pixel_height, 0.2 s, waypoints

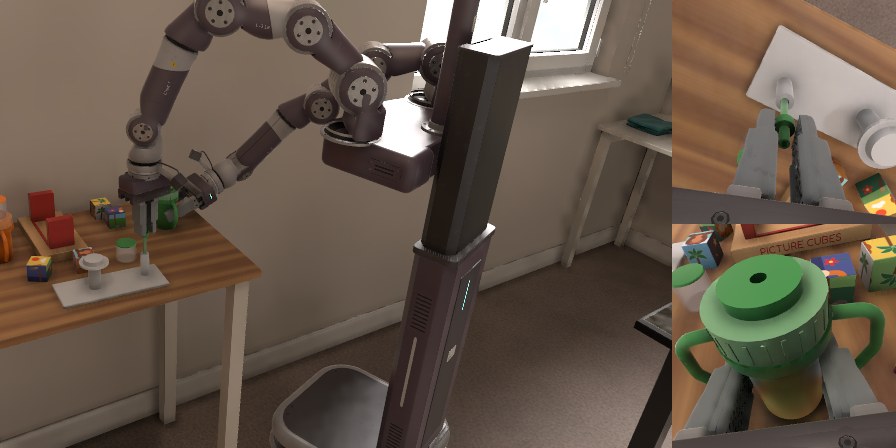R -335 761 1490, -72 40 -56, -61 0 79, 47. L -323 681 1247, 0 100 0, -62 0 -79, 15. Base. Camera 804, 5 45 89, 99 -12 0

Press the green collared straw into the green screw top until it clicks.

R165210044500500500491 L144226124500500500485 B500500500
